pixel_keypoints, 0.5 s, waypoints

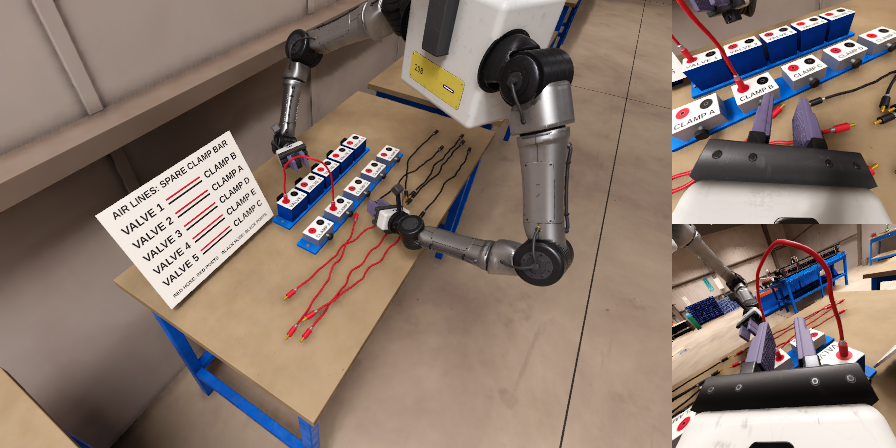R -115 -194 1198, 39 49 -78, -89 42 -18, 26. L 123 -55 1161, -51 -45 73, 85 -12 52, 26. Base. Camera 885, 1 -70 -71

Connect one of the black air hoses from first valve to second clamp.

R500388479520411481508423493 L592496455580478474568471481 B500500500
